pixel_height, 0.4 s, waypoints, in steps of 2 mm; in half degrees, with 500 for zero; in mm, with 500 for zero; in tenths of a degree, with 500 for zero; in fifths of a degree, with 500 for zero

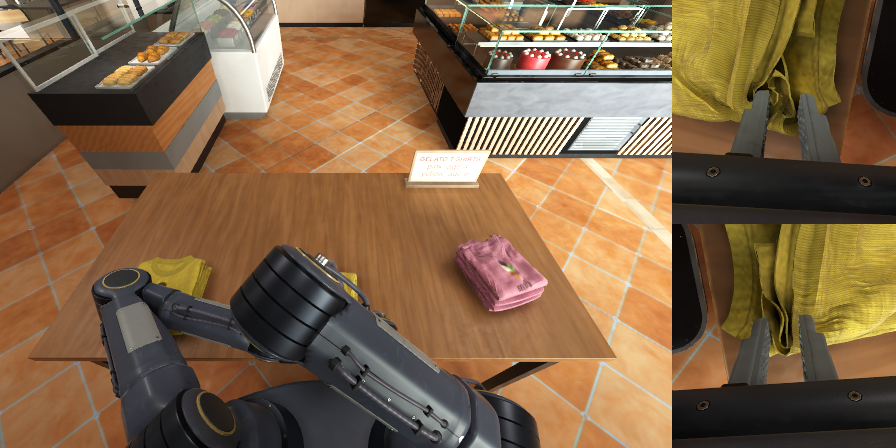R 37 748 255, -20 92 34, -1 -35 94, 22. L -81 747 256, 20 92 33, 0 34 -94, 22. Base. Head 0 49. Camera 1593, 0 75 66, 100 0 0

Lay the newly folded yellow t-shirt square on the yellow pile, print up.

R350335439480500500504 L302334440481500500504 E501500
